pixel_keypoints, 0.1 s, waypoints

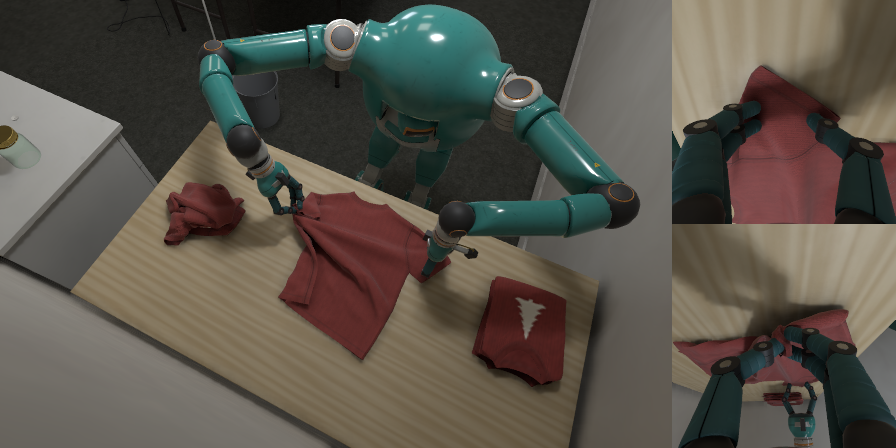R -110 -44 1005, 38 57 73, 43 -81 40, 0, tips 0 -7 143, 12 8 145, -12 8 145. L 243 93 997, -1 44 90, -45 80 -40, 50, tips 0 34 145, 12 -33 147, -12 -33 147. Base. Camera 950, 1 -44 -90

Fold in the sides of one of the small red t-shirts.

R419438530445487518449478518t500505498i500496499m500495498 L604524501587571499597534502t500500500i500500500m500500500 B500500500
